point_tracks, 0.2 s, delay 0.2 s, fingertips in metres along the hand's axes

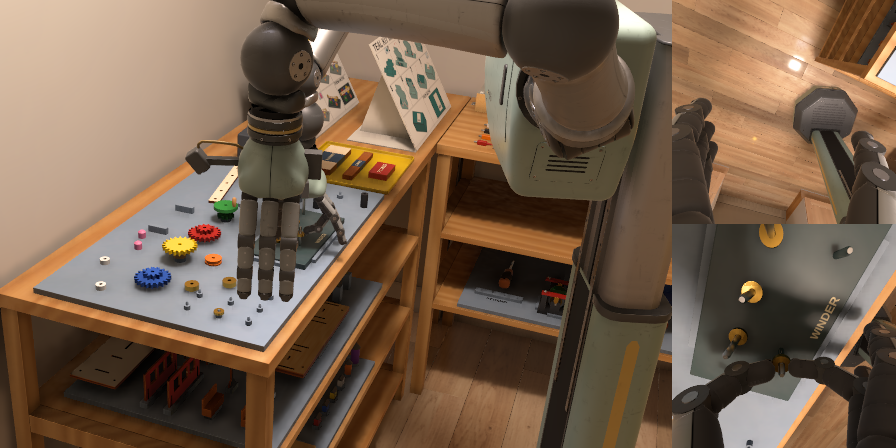R -67 19 1704, -3 90 43, 99 -3 13, 10, tips 0 -17 129, 23 80 145, 0 11 131, -23 77 145. L -76 35 1026, -6 90 43, 1 -43 90, 126, tips 0 76 145, 23 -74 147, 0 -74 147, -23 -74 147. Base. Camera 806, 6 -90 -43
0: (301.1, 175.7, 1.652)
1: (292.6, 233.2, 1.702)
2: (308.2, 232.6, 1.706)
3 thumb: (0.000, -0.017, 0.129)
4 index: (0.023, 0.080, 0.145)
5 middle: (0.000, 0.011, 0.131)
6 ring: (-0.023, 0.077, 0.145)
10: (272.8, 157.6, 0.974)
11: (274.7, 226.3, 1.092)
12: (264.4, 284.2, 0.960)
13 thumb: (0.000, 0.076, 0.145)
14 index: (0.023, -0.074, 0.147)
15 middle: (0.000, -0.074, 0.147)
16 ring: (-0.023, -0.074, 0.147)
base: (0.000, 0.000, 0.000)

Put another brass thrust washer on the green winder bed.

0: (300.7, 180.5, 1.657)
1: (294.8, 237.6, 1.707)
2: (305.0, 237.2, 1.709)
3 thumb: (0.000, -0.011, 0.127)
4 index: (0.023, 0.079, 0.145)
5 middle: (0.000, 0.002, 0.126)
10: (272.7, 157.6, 0.975)
11: (274.6, 226.2, 1.092)
12: (264.3, 284.1, 0.960)
